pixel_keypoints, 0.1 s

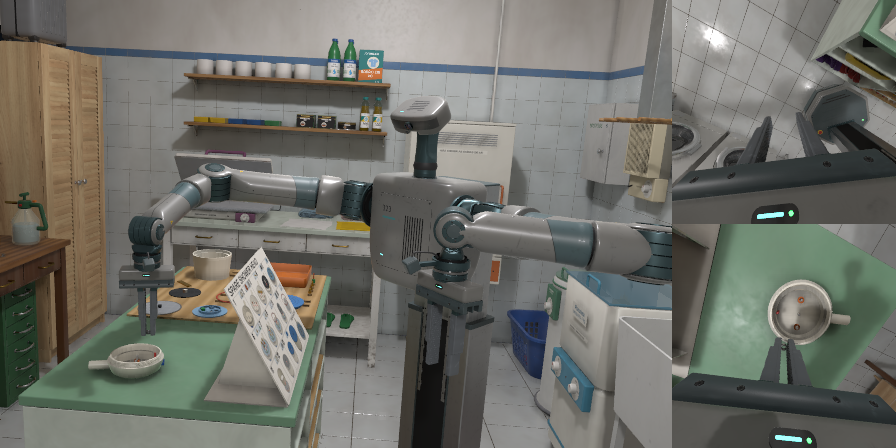R -479 270 1459, -4 98 19, -98 0 -22, 11. L 199 260 1074, -5 98 18, -52 -18 83, 44. Base. Camera 640, 5 -98 -18

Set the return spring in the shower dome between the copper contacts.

R301604464306674463298674464 L610614500593695500616715500 B500500500
